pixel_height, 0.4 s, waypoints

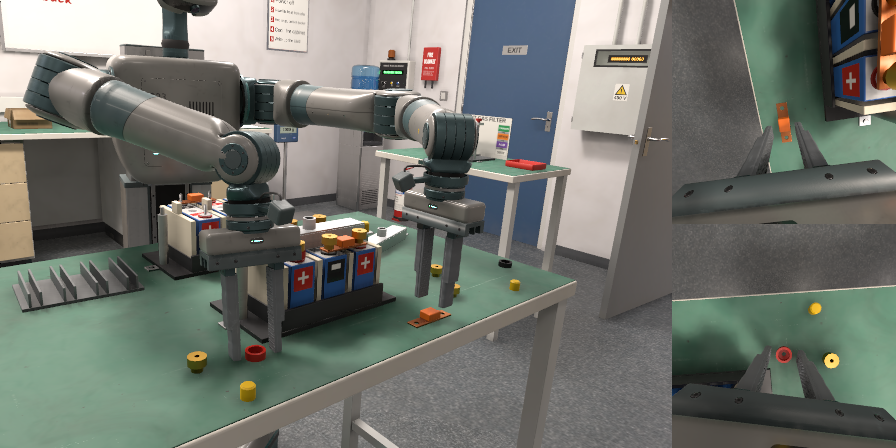R -93 361 668, 7 99 -12, -88 1 -47, 47. L 179 332 818, 0 100 0, -64 0 77, 40. Base. Camera 378, 1 26 97, 100 -5 0

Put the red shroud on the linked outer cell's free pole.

R254345016500500500476 L433293046 B500500500
